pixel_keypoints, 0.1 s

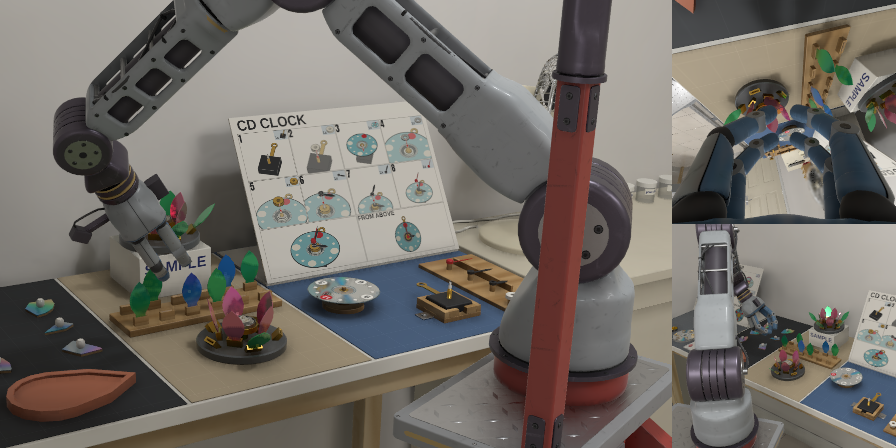R -240 51 1605, 33 65 68, -47 -51 72, 13, tips 18 -15 146, 18 15 146, -18 14 147, -18 -14 146. Base. Camera 1516, 4 -95 -30

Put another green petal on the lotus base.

R271458537315553528306540529t500499500i500500500m500500500r500500500 B500500500
